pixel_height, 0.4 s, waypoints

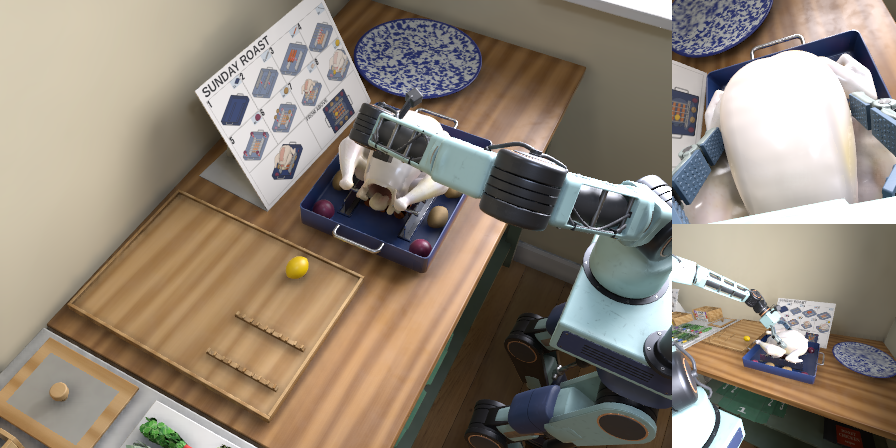R 144 1022 1049, 30 72 62, 89 3 -46, 138. Base. Camera 1148, 0 78 63, 100 0 0

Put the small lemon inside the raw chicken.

R404114202495480502493 B500500500
